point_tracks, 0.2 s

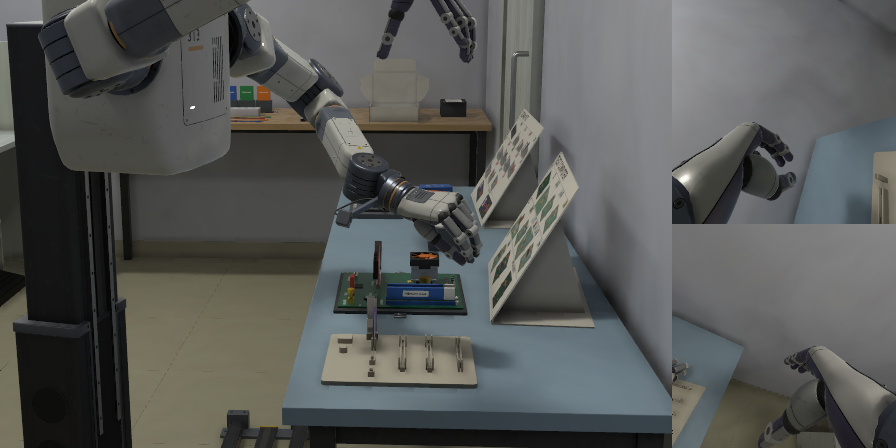R 122 -237 1437, 0 97 23, 96 6 -28, 96, tips 15 -12 123, 21 106 124, 4 106 125, -13 107 122, -28 104 102. L 212 51 1717, 62 78 7, -48 30 82, 14, tips 15 -32 125, 23 -61 126, 6 -61 125, -10 -41 66, -21 -39 60. Base. Camera 1431, 0 -97 -23
0: (425.4, -39.5, 1.409)
1: (383.0, 49.8, 1.453)
2: (465.9, 51.1, 1.420)
3: (0.015, -0.012, 0.123)
4: (0.021, 0.106, 0.124)
5: (0.004, 0.106, 0.125)
6: (-0.013, 0.107, 0.122)
7: (-0.028, 0.104, 0.102)
10: (419.2, 196.8, 1.708)
11: (457.7, 257.1, 1.731)
12: (469.8, 251.4, 1.703)
13: (0.015, -0.032, 0.125)
14: (0.023, -0.061, 0.126)
15: (0.006, -0.061, 0.125)
16: (-0.010, -0.041, 0.066)
17: (-0.021, -0.039, 0.060)
base: (0.000, 0.000, 0.000)

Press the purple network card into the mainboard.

0: (425.2, -39.5, 1.409)
1: (382.8, 49.8, 1.453)
2: (465.7, 51.1, 1.420)
10: (415.3, 197.2, 1.673)
11: (451.2, 261.6, 1.692)
12: (465.3, 254.3, 1.667)
17: (-0.021, -0.039, 0.059)
